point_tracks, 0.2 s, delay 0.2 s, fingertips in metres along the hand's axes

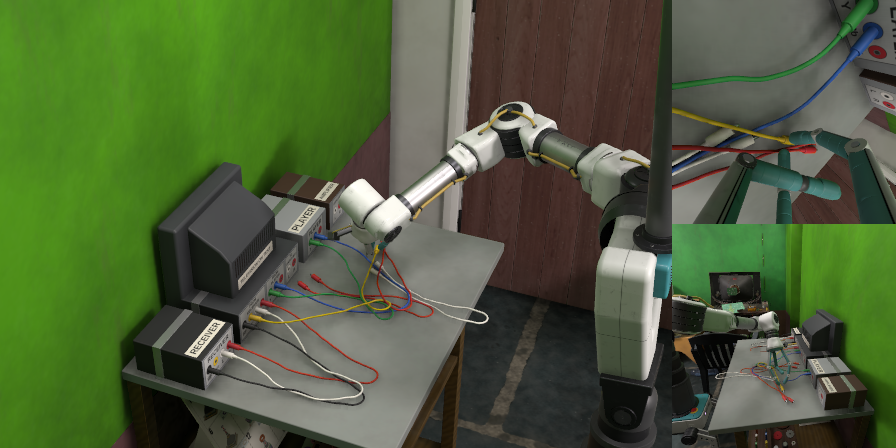R 92 58 2458, 13 36 92, 17 -93 34, 41, tips 0 53 154, 12 7 200, -11 7 199. Base. Camera 1454, -1 -83 -56
0: (368.8, 229.8, 2.347)
1: (372.0, 259.9, 2.448)
2: (376.0, 235.8, 2.468)
3 thumb: (0.000, 0.053, 0.154)
4 index: (0.012, 0.007, 0.200)
5 middle: (-0.011, 0.007, 0.199)
base: (0.000, 0.000, 0.000)

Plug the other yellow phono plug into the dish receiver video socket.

0: (369.2, 234.7, 2.356)
1: (372.1, 264.8, 2.456)
2: (376.1, 241.0, 2.477)
4 index: (0.012, 0.006, 0.199)
5 middle: (-0.011, 0.006, 0.199)
